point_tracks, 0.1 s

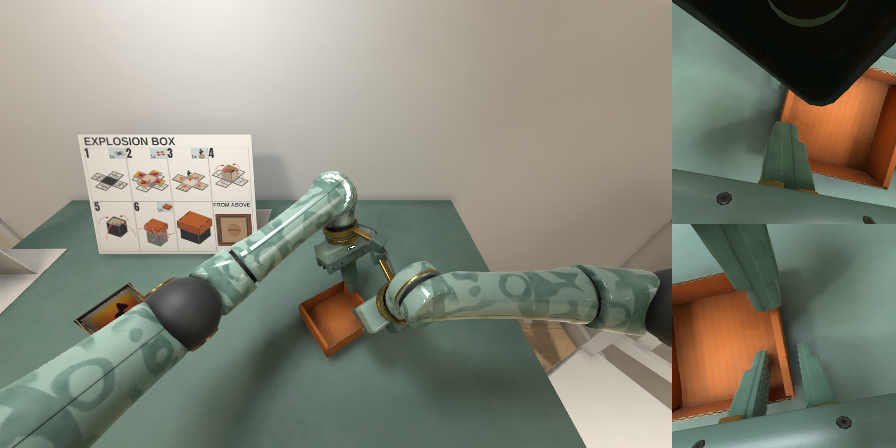R 65 182 554, -26 40 88, 83 -37 42, 26. L 34 131 569, 17 88 45, -81 39 -44, 0. Base. Camera 1326, 0 -75 -66
0: (391.9, 302.2, 0.449)
1: (357.1, 316.0, 0.544)
2: (374.4, 304.6, 0.564)
10: (341.5, 236.3, 0.515)
11: (347.0, 286.5, 0.564)
12: (354.3, 281.9, 0.573)
base: (0.000, 0.000, 0.000)

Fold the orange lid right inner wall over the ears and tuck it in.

0: (391.7, 301.8, 0.450)
1: (357.1, 315.7, 0.545)
2: (374.3, 304.3, 0.565)
10: (341.3, 234.3, 0.512)
11: (346.6, 284.9, 0.561)
12: (353.9, 280.3, 0.570)
